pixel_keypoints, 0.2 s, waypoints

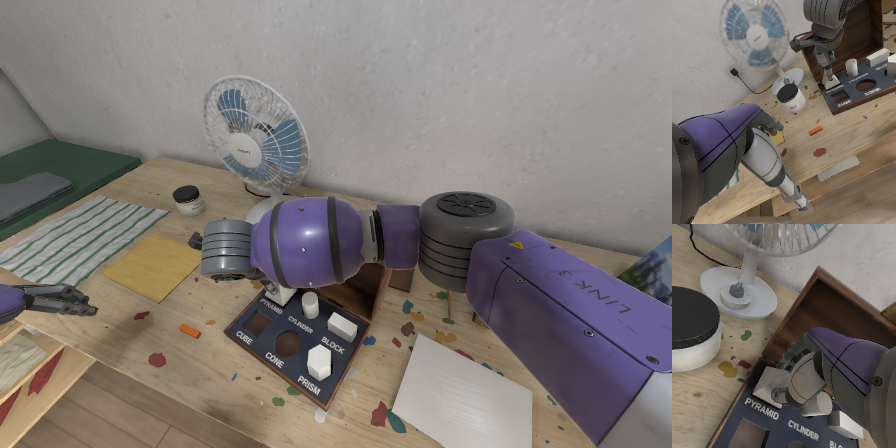R -117 124 537, -10 76 64, 53 -51 68, 26, tips 15 25 124, 23 66 125, 7 66 125, -10 44 56. L -389 164 333, 0 73 68, -29 65 -70, 96, tips 15 12 123, 21 -106 124, 4 -106 125, -13 -107 122. Base. Head 0 43. Camera 672, 0 -73 -68

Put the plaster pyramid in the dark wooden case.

R443527507440594516450579497t501513497i500494498m499494498r500500500 B500500500
